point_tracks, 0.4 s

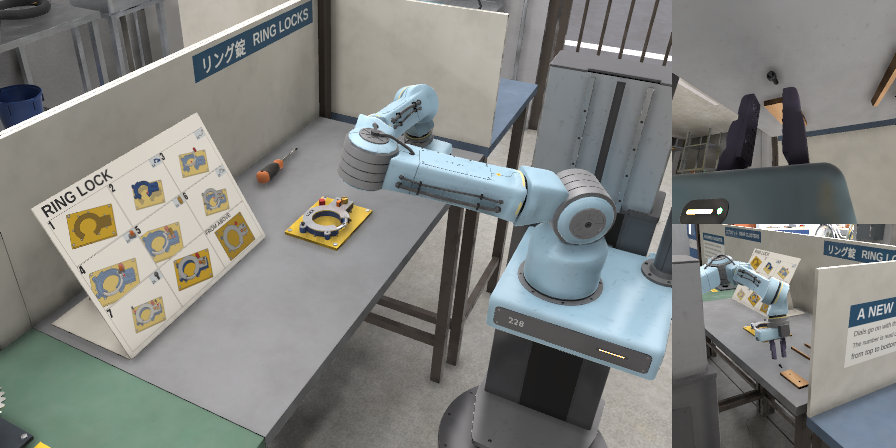R 210 -141 1635, 16 67 73, -83 -31 46, 23. Camera 1679, 0 -83 -55
0: (416.9, 128.3, 1.548)
1: (428.0, 168.3, 1.625)
2: (412.6, 163.6, 1.645)

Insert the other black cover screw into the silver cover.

0: (419.0, 138.6, 1.561)
1: (429.4, 177.6, 1.639)
2: (413.7, 173.2, 1.658)
